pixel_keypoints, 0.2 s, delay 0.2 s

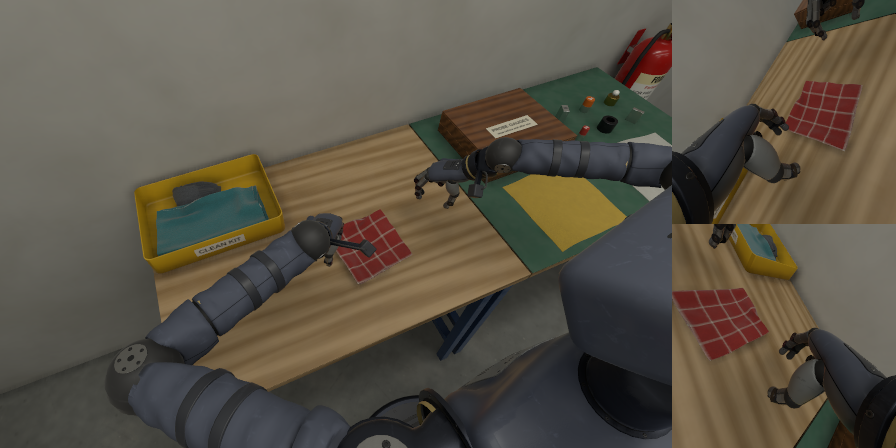R 251 -66 976, -1 57 82, -86 -43 28, 56, tips 15 12 124, 24 82 126, 6 82 125, -10 40 66, -21 39 60. L -9 56 880, 2 56 83, -19 82 -55, 56, tips 15 -12 125, 23 -82 126, 7 -82 125, -10 -40 66, -22 -40 59. Base. Camera 875, -1 -59 -81

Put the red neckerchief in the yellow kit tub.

R590410512593472503564450509t500498500i500502500m500502500r500500500l500500500 L493473539496541531499497535t500502500i500498500m500498500r500500500l500500500
